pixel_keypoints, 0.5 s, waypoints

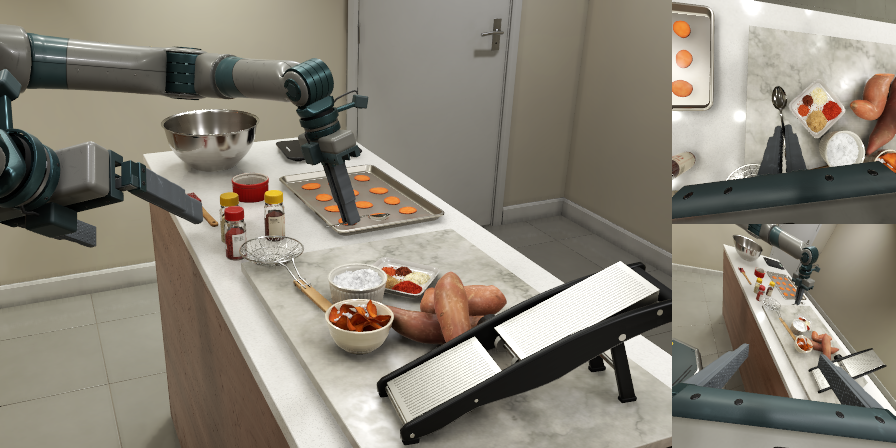R -221 -1 836, 34 25 91, 93 -19 -30, 128. L 26 -14 1387, 29 89 34, 51 16 -85, 6. Camera 1558, 0 -92 -39

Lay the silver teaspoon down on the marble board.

R231452500248516500361477500 L494457530515538543511532539
